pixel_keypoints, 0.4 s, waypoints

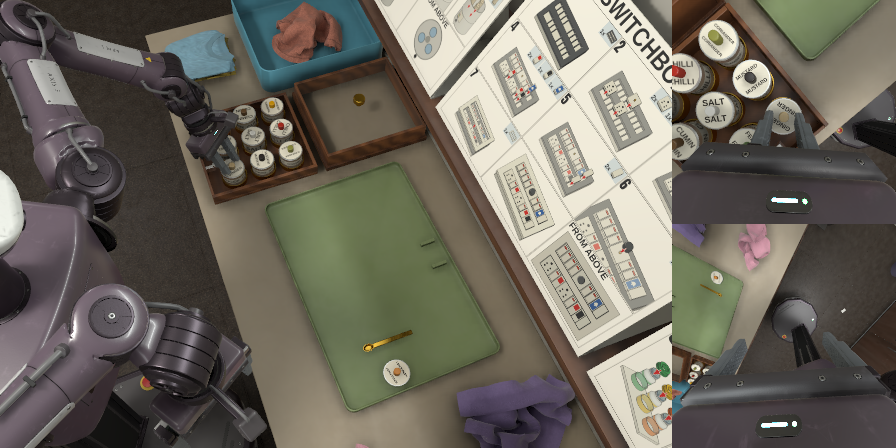R -156 229 827, -1 49 87, -58 71 -40, 110. L -248 -142 1510, 33 59 74, -41 79 -45, 30. Base. Camera 1327, 1 -49 -87

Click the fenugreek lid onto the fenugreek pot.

R360728500 L383369464 B500499500
